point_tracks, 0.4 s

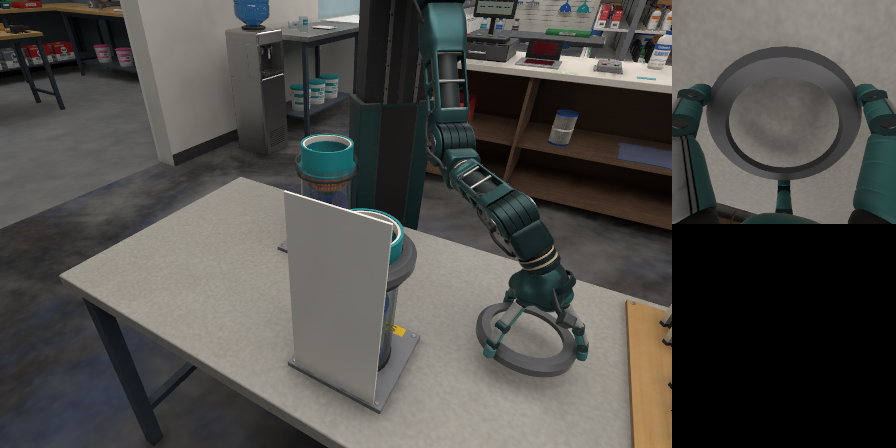R 351 205 733, 0 87 50, -85 -27 46, 148, tips 0 -91 148, 79 45 148, -78 45 148. Base. Camera 620, 1 -84 -54
0: (540.7, 282.3, 0.673)
1: (574.7, 352.2, 0.695)
2: (478.1, 316.4, 0.772)
3: (0.000, -0.091, 0.148)
4: (0.079, 0.045, 0.148)
5: (-0.078, 0.045, 0.148)
base: (0.000, 0.000, 0.000)

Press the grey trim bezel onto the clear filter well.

0: (541.2, 277.2, 0.670)
1: (576.6, 348.3, 0.688)
2: (478.8, 313.5, 0.767)
3: (0.000, -0.060, 0.155)
4: (0.033, 0.019, 0.156)
5: (-0.033, 0.019, 0.156)
